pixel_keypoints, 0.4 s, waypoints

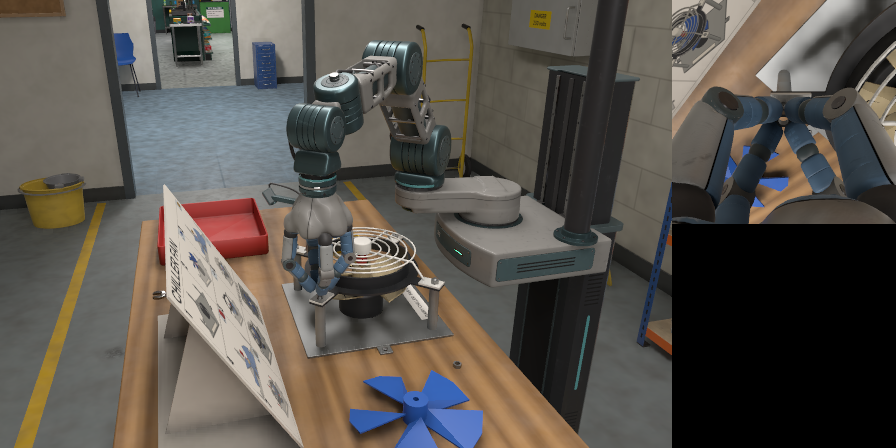R -27 96 990, 1 92 38, 97 -10 23, 10, tips 0 -15 157, 14 0 157, 0 14 157, -15 0 158. Base. Camera 597, -1 -92 -38

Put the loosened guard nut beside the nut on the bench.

R499464483494565486505563483t500503498i494500497m500495497r504500498 B500500500
